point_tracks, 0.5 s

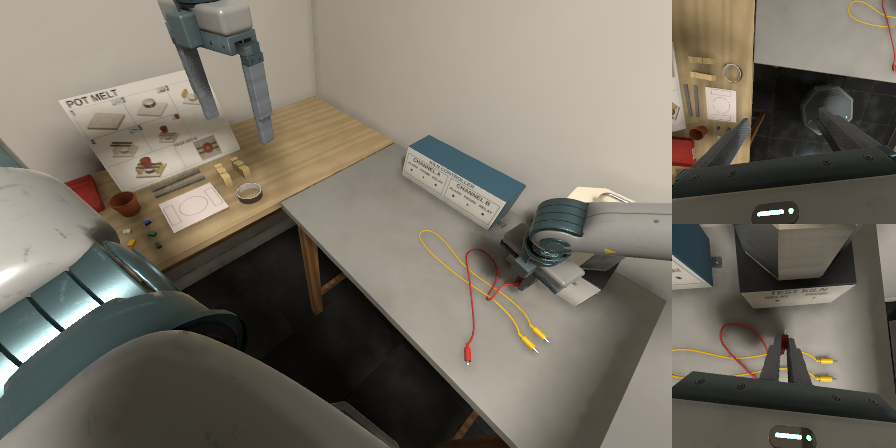R 430 134 632, 31 51 81, 44 68 -59, 11. L -171 -175 467, 0 66 76, 82 43 -37, 128. Camera 1483, 0 -65 -76
0: (534.2, 260.0, 0.535)
1: (513.9, 275.0, 0.641)
2: (525.2, 285.9, 0.623)
10: (211.9, 40.1, 0.377)
11: (267.2, 134.5, 0.440)
12: (208.1, 109.5, 0.495)

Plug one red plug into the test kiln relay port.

0: (545.4, 255.1, 0.546)
1: (521.3, 269.6, 0.654)
2: (529.5, 275.4, 0.644)
10: (211.8, 40.2, 0.377)
11: (267.1, 134.5, 0.440)
12: (208.0, 109.6, 0.495)
